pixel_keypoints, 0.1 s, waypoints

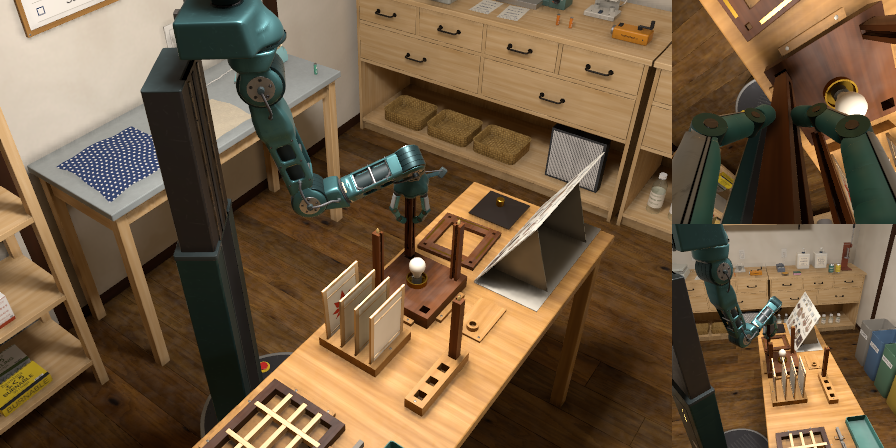R 204 -21 1935, 5 77 64, -16 63 -76, 20, tips 0 -18 153, 14 8 152, -18 10 153. Base. Camera 1407, -5 -77 -63

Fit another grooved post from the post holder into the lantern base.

R574434500574482497573491503t500510495i490495495m512491494 B500500501
